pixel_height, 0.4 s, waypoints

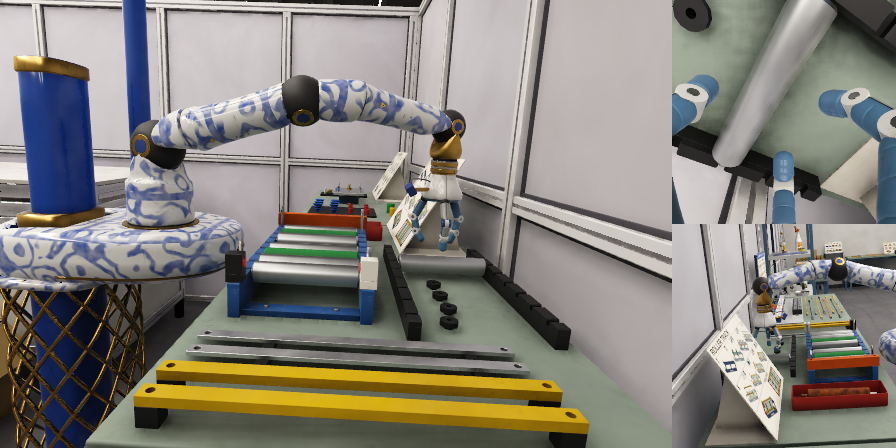R 242 200 908, -1 100 1, 3 -1 100, 74, tips 0 -60 147, 32 19 147, -33 19 147. Base. Camera 286, 1 19 98, 100 -4 0

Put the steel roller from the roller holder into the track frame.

R440239081499500499501t500499500i500500500m500500500 B500500500
